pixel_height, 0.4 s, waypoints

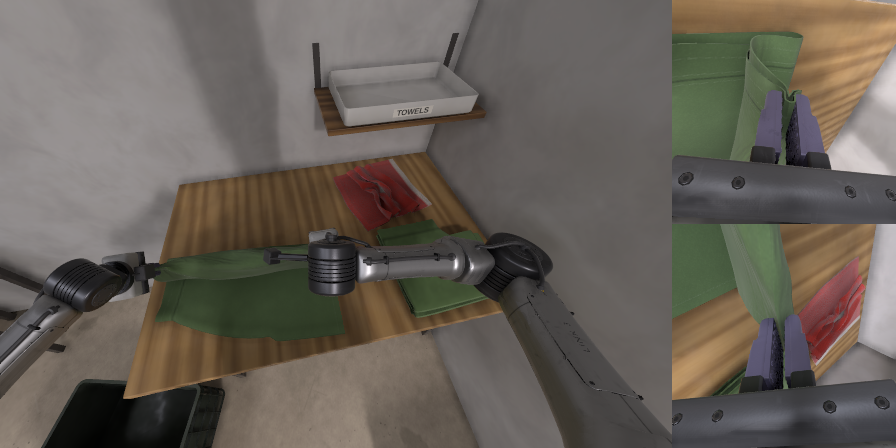R -28 462 281, -13 76 64, -15 -65 75, 7. L -465 550 272, -11 82 56, -16 -58 80, 9. Base. Camera 664, 0 80 61, 100 0 0

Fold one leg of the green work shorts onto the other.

R317216245496500500501 L147257132492500499496 B500500500
